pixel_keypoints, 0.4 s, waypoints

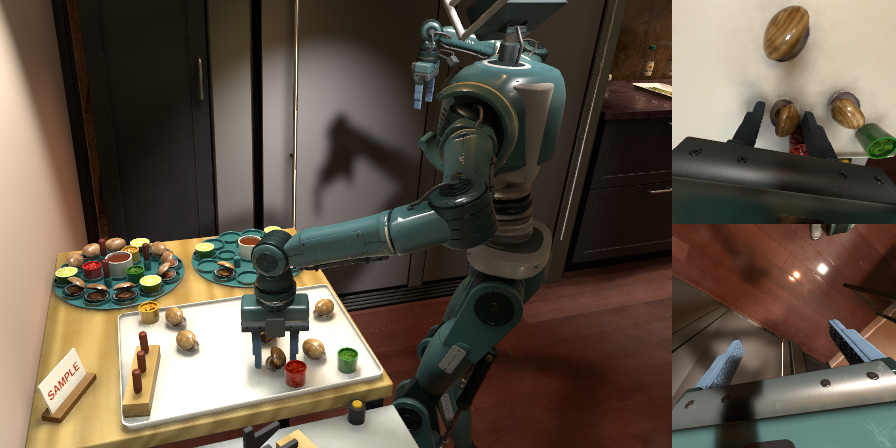R 269 -378 1810, -4 90 42, -41 37 -83, 110. L -105 235 1021, -4 91 42, 100 -1 10, 49. Base. Camera 671, 4 -90 -42

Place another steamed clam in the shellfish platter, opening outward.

R590257500 L439612500455699499423701501
